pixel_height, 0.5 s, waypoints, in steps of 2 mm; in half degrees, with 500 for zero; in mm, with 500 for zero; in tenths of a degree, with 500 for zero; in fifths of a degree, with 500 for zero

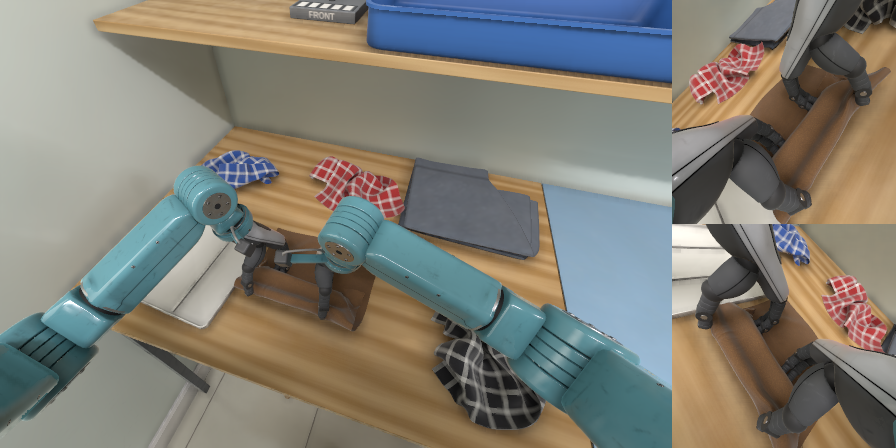R -24 512 270, -13 91 -38, -3 38 92, 63, tips 16 6 124, 21 87 125, 4 83 125. L -136 512 307, -12 92 -38, -57 -38 -73, 64, tips 16 -6 124, 21 -86 125, 4 -84 124. Base. Head 9 49. Camera 1323, 0 75 66, 100 0 0

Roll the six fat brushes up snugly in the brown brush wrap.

R323295405487500504479t499509500i500493500m500498500 L265276406488500505487t500491500i500506500m500501500 B500500500
